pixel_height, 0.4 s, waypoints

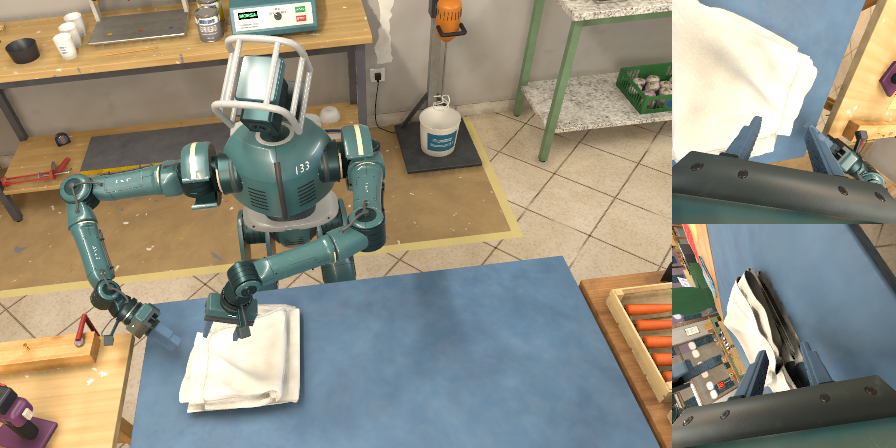R -494 1226 792, 74 59 -33, -54 81 23, 44. L -342 1121 747, -42 91 -4, -90 -42 -10, 60. Base. Camera 1289, -4 72 70, 100 6 0

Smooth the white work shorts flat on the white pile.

R170356056501494503505 B500500500
